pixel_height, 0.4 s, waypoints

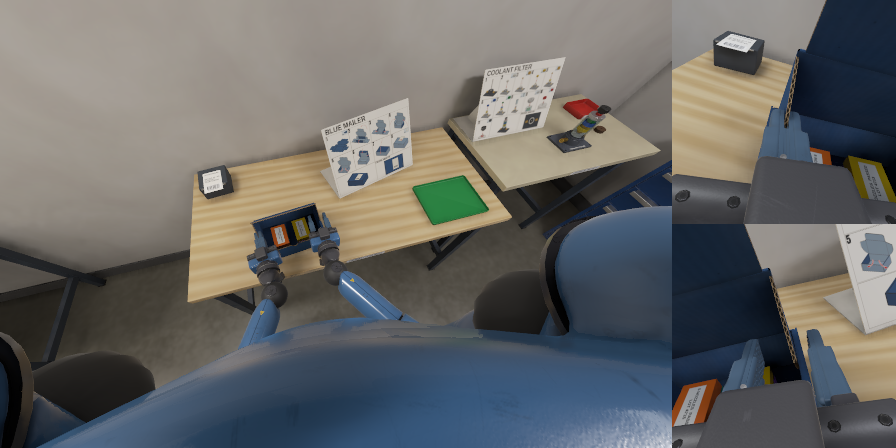R -67 695 420, -30 14 94, 95 4 30, 42. L -264 692 346, -39 13 91, 91 -4 40, 2. Base. Head -10 60. Camera 826, 0 87 50, 100 0 0

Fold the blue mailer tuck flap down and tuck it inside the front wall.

R316218132500500500516 L258236133499500499498 B500500500 E501500
